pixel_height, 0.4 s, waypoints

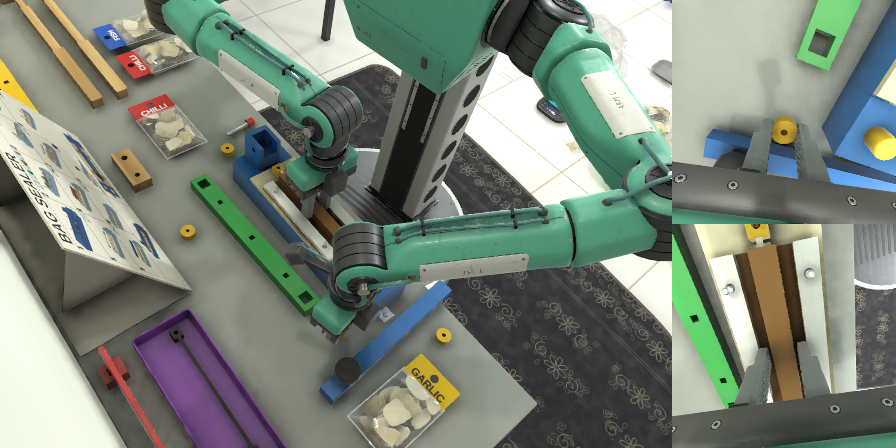R 67 769 604, 0 100 0, 78 0 62, 28. L 111 802 388, 1 100 0, 63 -1 78, 23. Base. Camera 854, 11 80 59, 99 -13 0

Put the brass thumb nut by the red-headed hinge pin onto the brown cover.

R309182127500462500508 L338326053500500500477 B500500500
